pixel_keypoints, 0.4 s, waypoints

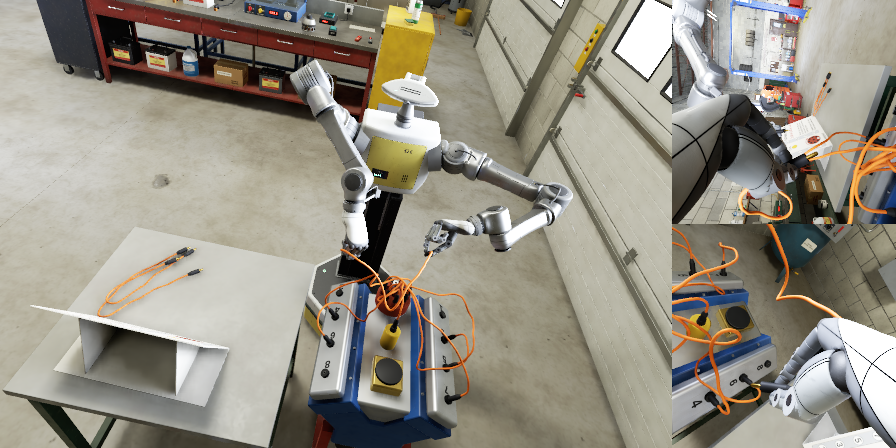R 36 91 1197, -33 63 70, 29 78 -56, 0, tips 17 39 133, 18 59 135, 7 49 68, -12 47 60. L 301 86 1259, -59 81 -5, 81 59 -5, 0, tips 17 -41 133, 18 -61 134, 7 -48 68, -11 -46 61. Base. Camera 1200, 14 -73 -66

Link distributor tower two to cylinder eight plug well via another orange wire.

R526509498509541498511549498t504534484i507466481m500499500r500499500 L613494504595542503590537503t499472487i505527486m500500500r500500500 B500500500
